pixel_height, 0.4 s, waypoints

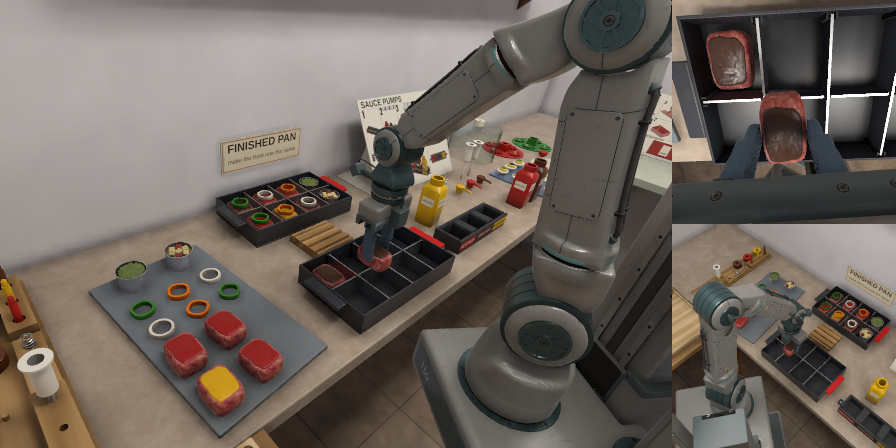R 137 467 667, -1 100 -1, 69 1 72, 43. Base. Camera 578, 6 53 85, 99 -12 0

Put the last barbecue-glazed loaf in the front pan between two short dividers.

R409246098501504499497 B500500500
